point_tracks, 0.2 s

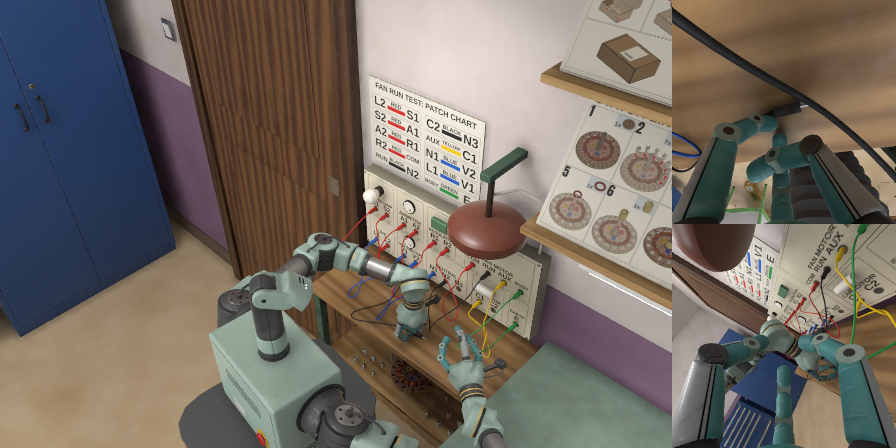R 312 291 1700, -9 -73 68, 6 68 73, 40, tips 0 -28 146, 24 14 147, -24 14 147. L 225 341 2000, 3 75 66, 87 30 -39, 23, tips 0 -28 103, 15 -9 145, -8 -11 144. Base. Camera 1551, -7 -77 -63
0: (467.0, 377.6, 1.618)
1: (457.4, 329.7, 1.678)
2: (455.6, 342.7, 1.722)
3: (0.000, -0.028, 0.146)
4: (0.024, 0.014, 0.147)
5: (-0.024, 0.014, 0.147)
10: (411.5, 309.3, 1.921)
11: (416.2, 338.6, 1.991)
12: (403.1, 333.3, 2.008)
13: (0.000, -0.028, 0.103)
14: (0.015, -0.009, 0.145)
15: (-0.008, -0.011, 0.144)
base: (0.000, 0.000, 0.000)

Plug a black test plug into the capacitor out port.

0: (467.0, 377.7, 1.618)
1: (457.5, 329.8, 1.678)
2: (455.6, 342.8, 1.722)
10: (409.8, 305.5, 1.914)
11: (415.5, 335.4, 1.983)
12: (400.3, 329.2, 2.002)
13: (0.000, -0.028, 0.102)
14: (0.020, -0.011, 0.148)
15: (-0.016, -0.009, 0.146)
